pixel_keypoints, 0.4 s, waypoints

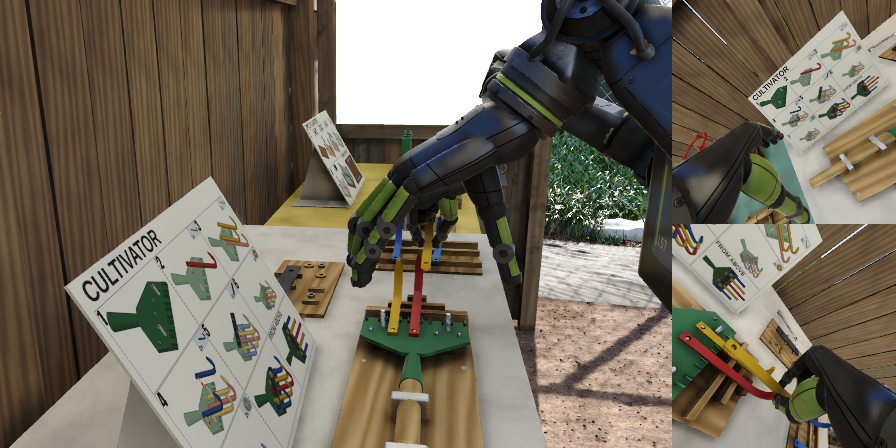R 149 26 1011, 3 82 57, -98 -8 17, 2, tips 15 34 124, 16 57 125, 7 45 63, -10 42 56, -22 41 51. L 83 36 510, 1 96 28, 99 4 -16, 96, tips 15 12 123, 21 -106 124, 4 -106 125, -13 -107 122, -28 -104 102. Base. Camera 451, -1 -96 -28

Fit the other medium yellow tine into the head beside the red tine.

R602488470603583471592581471t503524490i505476489m500500500r500500500l501499501 L605344499671569499529559499 B500500500
